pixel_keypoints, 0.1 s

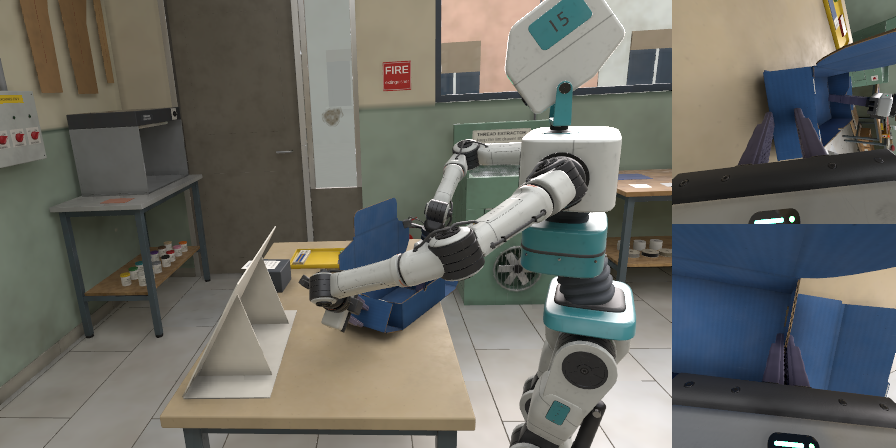R 268 199 1508, -11 91 39, 62 -24 75, 3. L 64 238 1255, 35 38 86, 35 -90 25, 34. Base. Camera 1427, -5 -96 -27

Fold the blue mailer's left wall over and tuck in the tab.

R591544501583595503584594499 L509616503529613504521647504 B500500500
